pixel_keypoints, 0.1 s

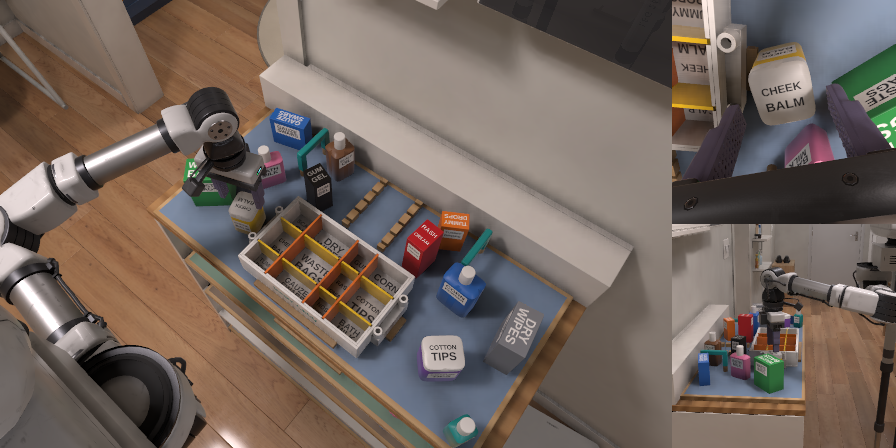R -180 -53 953, 3 51 86, -94 -29 20, 66. Base. Camera 908, -3 -51 -86

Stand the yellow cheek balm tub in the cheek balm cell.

R394408516 B500500500
